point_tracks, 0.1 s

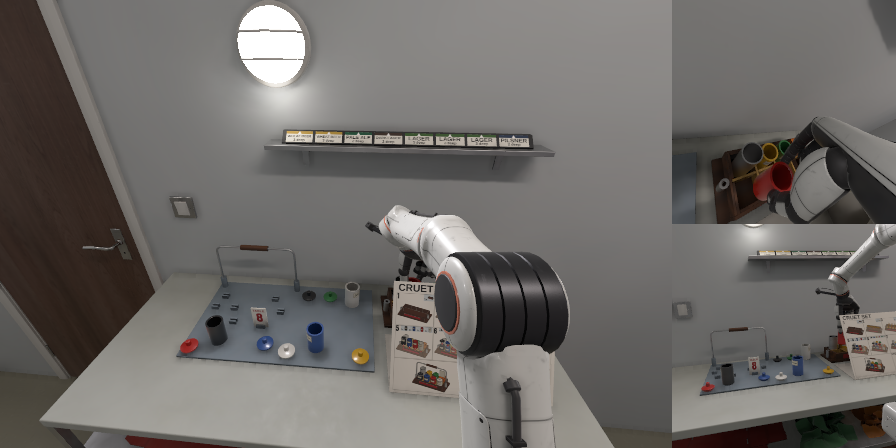R 244 184 914, -1 88 48, 77 -29 56, 27, tips 21 34 176, 22 100 178, 9 64 90, -14 60 80, -31 59 73. Base. Camera 785, 0 -87 -49
0: (417.5, 249.5, 0.857)
1: (407.2, 284.1, 0.901)
2: (416.5, 278.1, 0.927)
3: (0.021, 0.034, 0.176)
4: (0.022, 0.100, 0.178)
5: (0.009, 0.064, 0.090)
6: (-0.014, 0.060, 0.080)
7: (-0.031, 0.059, 0.073)
base: (0.000, 0.000, 0.000)

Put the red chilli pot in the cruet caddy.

0: (433.7, 245.8, 0.851)
1: (423.7, 279.5, 0.901)
2: (431.0, 276.3, 0.915)
3: (0.023, 0.049, 0.173)
4: (0.023, 0.086, 0.175)
5: (0.009, 0.063, 0.090)
6: (-0.014, 0.060, 0.079)
7: (-0.030, 0.059, 0.073)
